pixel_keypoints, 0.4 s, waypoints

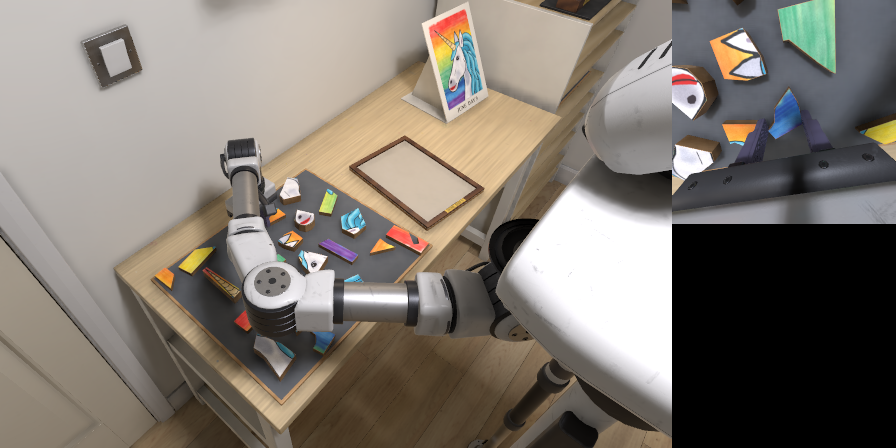R -189 11 1088, 0 67 74, -64 57 -52, 46. Base. Camera 842, 0 -67 -74

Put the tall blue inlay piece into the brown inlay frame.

R413445491429490490412510494 B500500500
